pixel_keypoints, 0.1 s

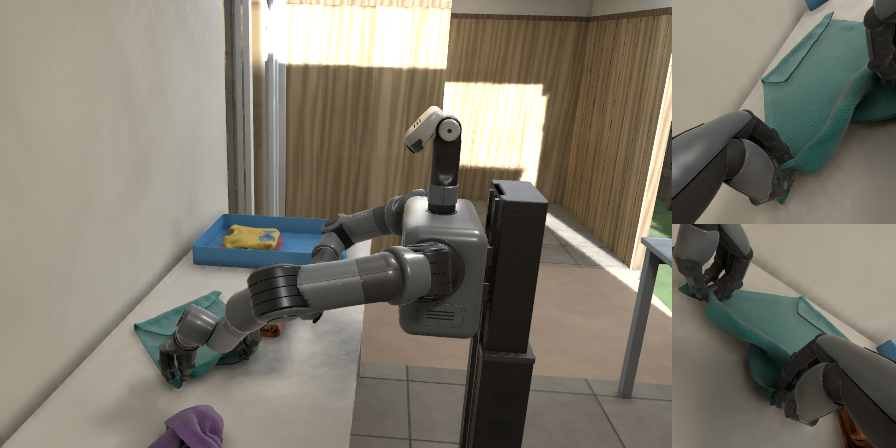R -234 336 1531, -8 94 32, -88 -22 43, 0, tips 17 45 120, 25 59 124, 6 58 123, -13 57 121. L -372 367 1420, -6 94 34, 66 29 -69, 2, tips 17 -41 121, 25 -59 124, 6 -61 124, -14 -57 121. Base. Camera 1605, 3 -95 -30

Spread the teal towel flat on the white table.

R412629501413692501407689501t503516493i499488496m500496499r500500500 L346660500348727502346723498t504476488i499516493m500509496r500502500 B500500500
